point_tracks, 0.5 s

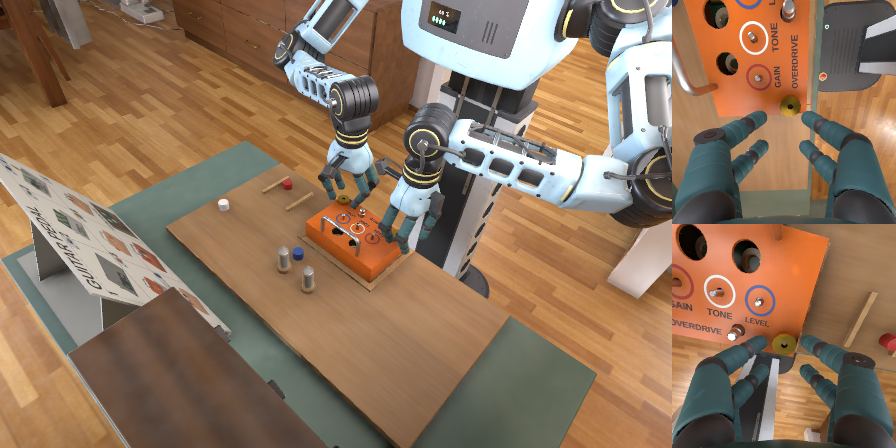R 25 -64 893, -3 69 72, -87 -38 33, 34, tips 18 -25 131, 19 26 131, -19 26 131, -19 -26 131. L 131 20 788, -4 71 70, 72 -46 51, 35, tips 19 26 131, 19 -26 131, -19 -25 131, -19 26 131. Base. Camera 665, 5 -71 -71
0: (349.9, 145.3, 0.806)
1: (358.4, 197.1, 0.884)
2: (335.6, 187.9, 0.902)
3: (0.018, -0.025, 0.131)
4: (0.019, 0.026, 0.131)
5: (-0.019, 0.026, 0.131)
6: (-0.019, -0.026, 0.131)
10: (417.5, 183.6, 0.704)
11: (415.3, 227.1, 0.802)
12: (396.3, 241.3, 0.774)
13: (0.019, 0.026, 0.131)
14: (0.019, -0.026, 0.131)
15: (-0.019, -0.025, 0.131)
16: (-0.019, 0.026, 0.131)
base: (0.000, 0.000, 0.000)

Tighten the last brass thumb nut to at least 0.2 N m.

0: (349.9, 147.0, 0.808)
1: (358.7, 198.4, 0.887)
2: (335.0, 188.6, 0.905)
3: (0.019, -0.027, 0.133)
4: (0.019, 0.025, 0.131)
5: (-0.019, 0.025, 0.130)
6: (-0.019, -0.025, 0.131)
10: (415.9, 176.4, 0.726)
11: (400.1, 215.7, 0.830)
12: (413.5, 235.4, 0.794)
14: (0.019, -0.025, 0.131)
